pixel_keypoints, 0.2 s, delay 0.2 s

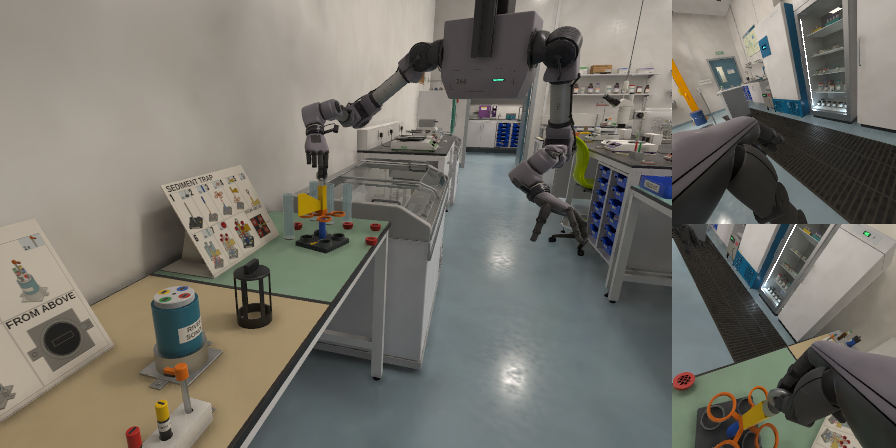R -47 -170 1351, 0 96 28, 17 28 -95, 0, tips 15 44 122, 21 52 125, 5 56 124, -12 43 56, -28 40 51. L 611 39 1090, -15 98 -16, -70 1 71, 96, tips 15 12 123, 26 -105 124, 5 -106 125, -16 -106 122, -40 -102 103. Base. Camera 1284, 0 -96 -29

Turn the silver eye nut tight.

R485371499485423503486426496t506530483i498480490m500485491r500500500l500500500 L720457500 B500500500
